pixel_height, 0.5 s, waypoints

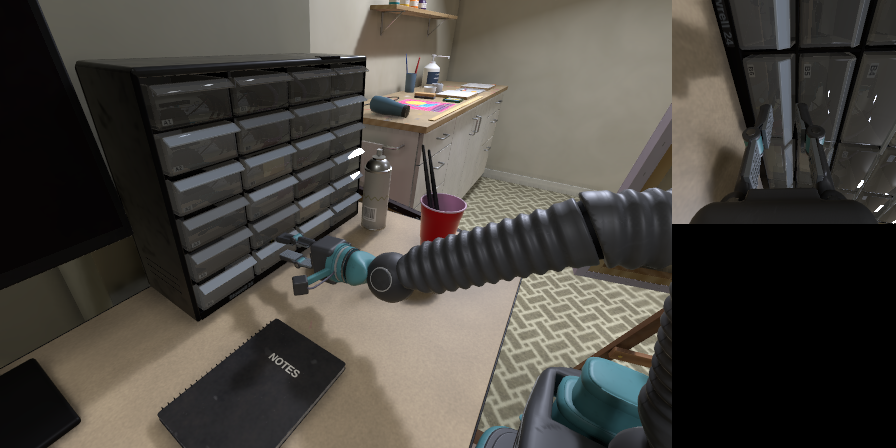R -92 365 545, -80 16 58, -12 -99 10, 26. Camera 432, 1 49 87, 100 -2 0

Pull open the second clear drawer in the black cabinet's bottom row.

R284246066500500500474
